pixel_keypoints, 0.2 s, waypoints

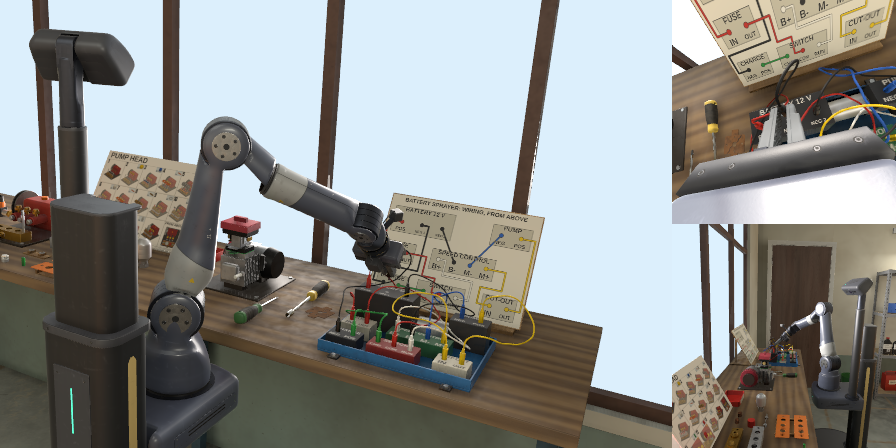R 127 112 1585, 29 51 81, 88 18 -43, 11. Base. Camera 674, 7 -96 -26

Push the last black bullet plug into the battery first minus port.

R539541504546576502554579505 B500500500
